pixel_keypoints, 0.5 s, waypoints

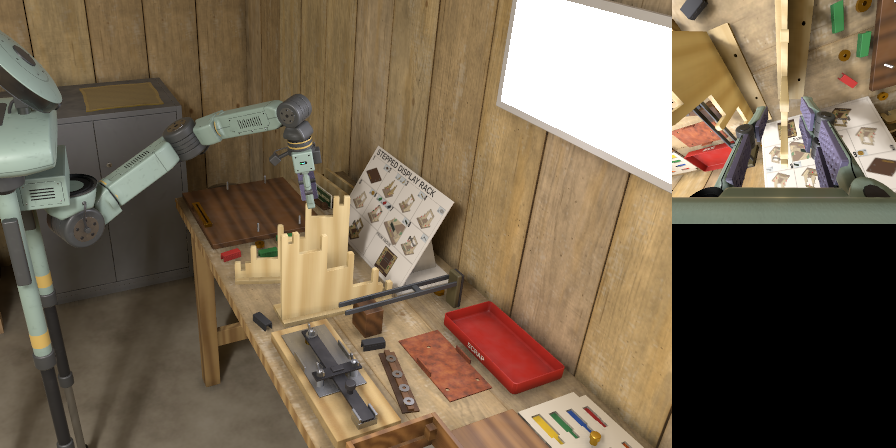R -70 -71 1767, 14 86 49, -10 -48 87, 41. Base. Camera 1051, 4 -88 -48

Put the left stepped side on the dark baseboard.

R466434520473499523472488515
